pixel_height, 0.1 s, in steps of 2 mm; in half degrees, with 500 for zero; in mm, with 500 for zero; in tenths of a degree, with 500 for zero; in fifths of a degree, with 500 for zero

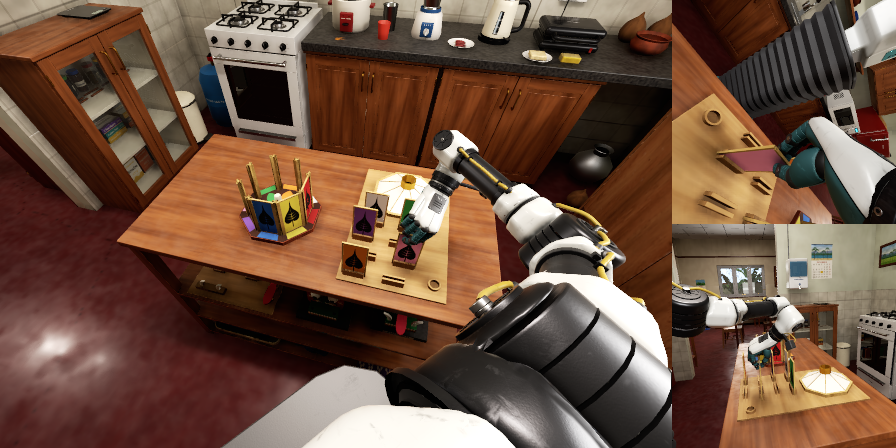R 185 604 456, -42 90 4, -25 -7 -96, 2, tips 15 36 125, 24 53 126, 6 53 126, -10 40 66, -22 39 60. Base. Head -35 50. Camera 1542, 0 77 64, 100 0 0

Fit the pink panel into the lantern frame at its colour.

R409237469500500500498t501514494i498495497m499496496r500500497l501500498 B500500500
